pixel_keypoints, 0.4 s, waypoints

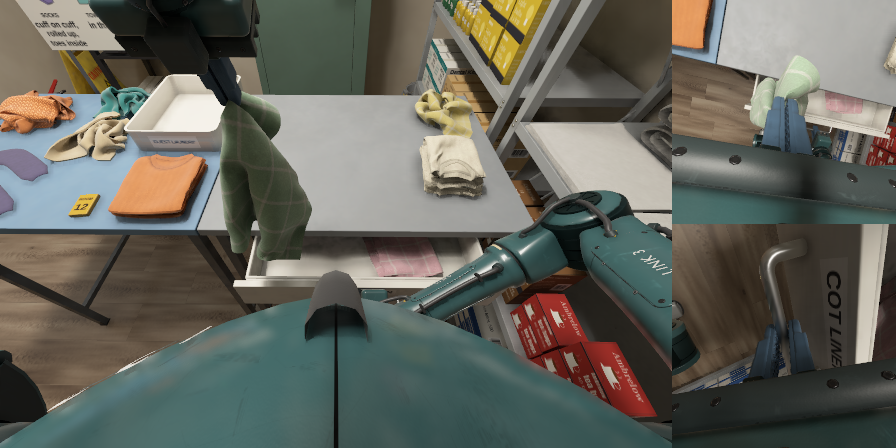R 73 200 617, 0 18 98, -1 -98 18, 12. L -125 -153 317, -1 22 98, 100 0 1, 2. Base. Head 0 53. Camera 1348, 0 -61 -79

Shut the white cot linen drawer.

R536606583528592576529577566 L330140500399303500385303500 B500500500
